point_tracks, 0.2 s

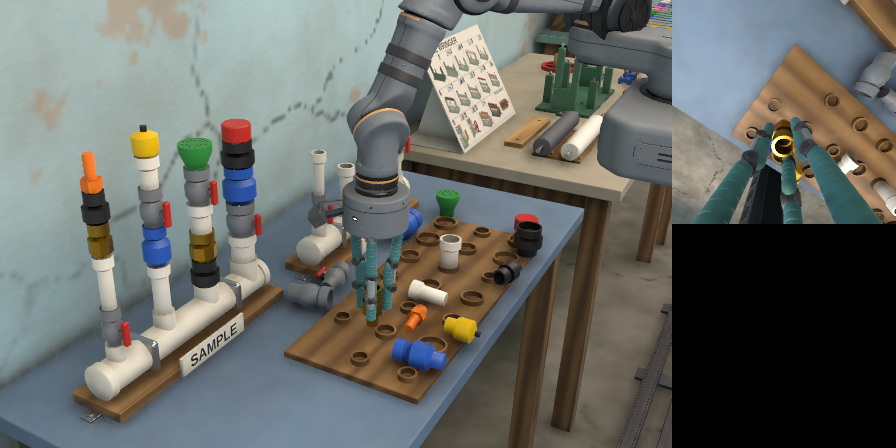R 59 127 1219, 0 90 43, -77 -28 58, 31. Base. Camera 1504, 0 -90 -43
0: (374.0, 235.5, 1.167)
1: (384.9, 308.5, 1.205)
2: (359.5, 297.6, 1.234)
base: (0.000, 0.000, 0.000)

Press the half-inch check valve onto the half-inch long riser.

0: (372.6, 230.8, 1.171)
1: (375.8, 300.6, 1.216)
2: (365.6, 296.1, 1.229)
